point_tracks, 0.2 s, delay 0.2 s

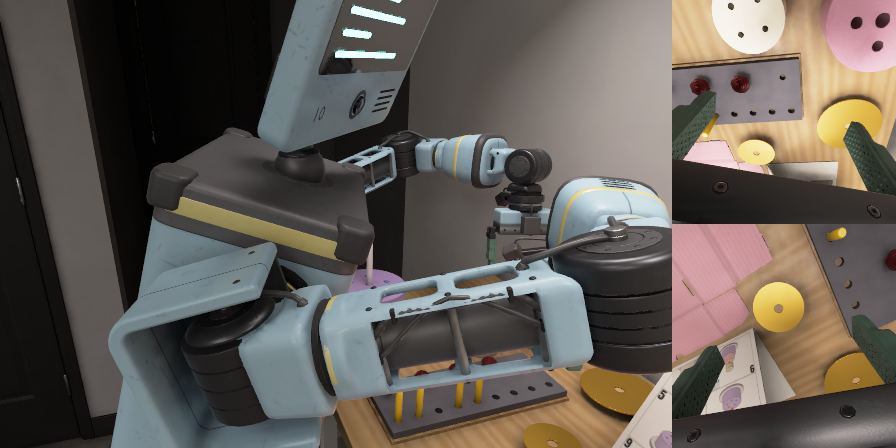R 337 176 714, -5 94 34, -4 -34 94, 110. L 383 90 955, 0 98 18, 100 0 -4, 110. Base. Camera 1478, -1 -95 -33
0: (569.9, 266.5, 0.673)
1: (575.2, 363.3, 0.653)
2: (534.2, 314.8, 0.775)
10: (524.0, 209.0, 0.934)
11: (551.9, 266.6, 0.952)
12: (488.2, 266.1, 0.957)
base: (0.000, 0.000, 0.000)

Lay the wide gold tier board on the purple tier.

0: (579.3, 276.7, 0.685)
1: (569.4, 370.3, 0.668)
2: (553.7, 322.7, 0.786)
10: (536.2, 220.9, 0.933)
11: (564.0, 278.3, 0.951)
12: (500.1, 277.8, 0.956)
